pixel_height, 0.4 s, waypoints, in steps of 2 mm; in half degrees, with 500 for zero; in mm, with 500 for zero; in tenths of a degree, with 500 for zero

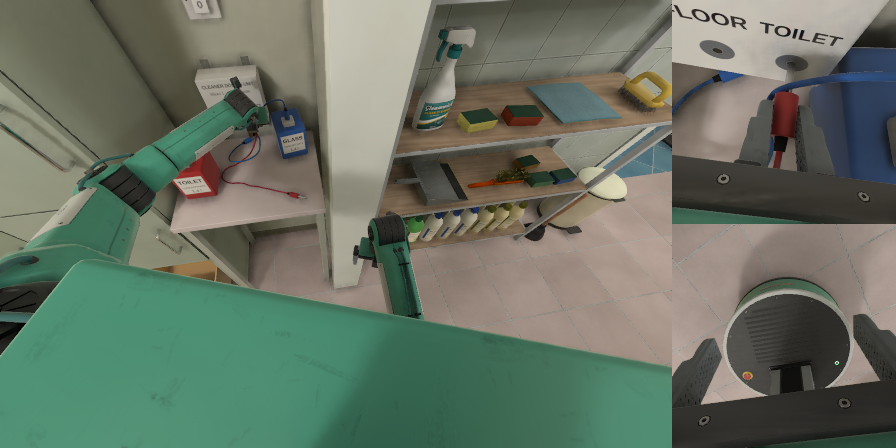R 122 696 278, 0 100 0, 98 0 -18, 110. L -292 551 766, -12 73 67, 99 0 17, 19. Base. Camera 1576, 0 85 52, 100 0 0

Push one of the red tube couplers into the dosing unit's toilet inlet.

R374263440 L255127517491501499482 B500500500
